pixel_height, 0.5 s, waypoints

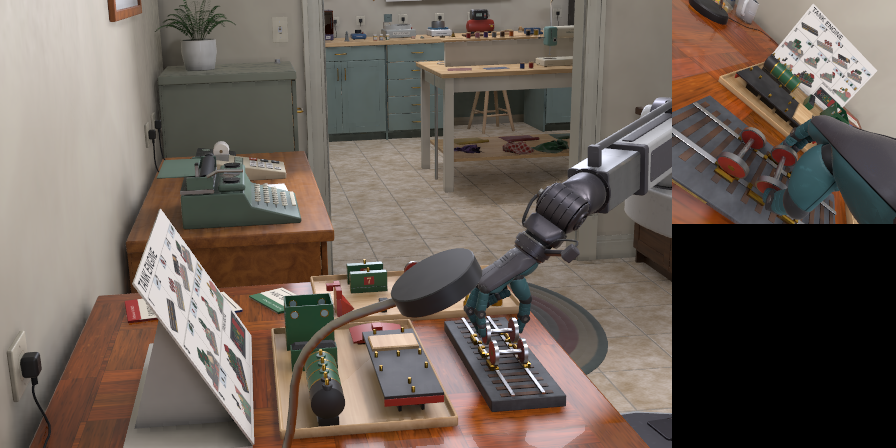R 261 588 1439, 0 100 0, -99 0 -11, 50, tips 15 13 122, 23 78 123, 6 78 123, -7 28 64, -17 31 56. Base. Camera 659, -1 26 96, 100 3 0

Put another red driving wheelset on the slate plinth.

R498330064499500499485t501515498i500492500m500492499r500500499l500500500 B500500500
